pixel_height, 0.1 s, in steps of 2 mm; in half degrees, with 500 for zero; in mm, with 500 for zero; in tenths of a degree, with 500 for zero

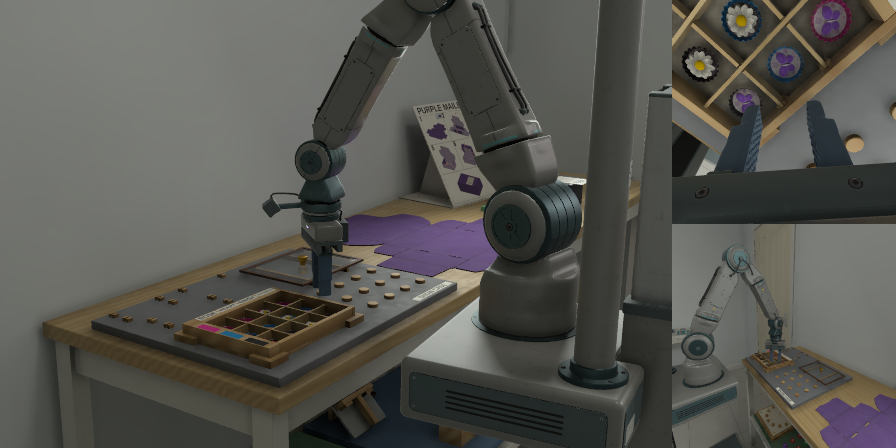R -24 498 1505, 0 100 0, -26 0 97, 34. Base. Camera 1374, 0 25 97, 100 0 0

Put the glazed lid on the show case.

R316272441500484500500 B500500500
